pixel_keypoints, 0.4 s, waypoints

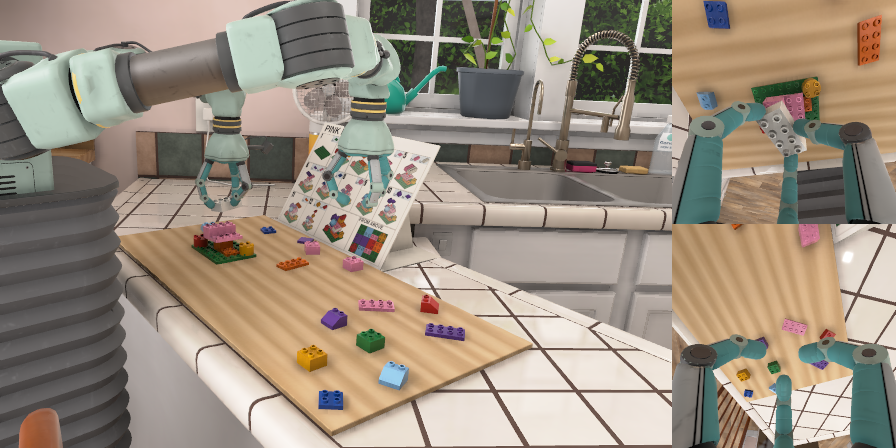R 46 -34 997, -5 96 28, 97 11 -21, 38, tips 0 -30 135, 23 13 130, -22 13 130. L -238 -52 1246, -6 95 30, 84 21 -50, 48, tips 0 20 141, 37 -10 145, -37 -10 145. Base. Camera 442, 5 -96 -28

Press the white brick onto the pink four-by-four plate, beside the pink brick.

R529367501506467502543473500t500498498i505504502m495503502 L391403490396490488385480493t500498499i472505491m530504491 B500500500
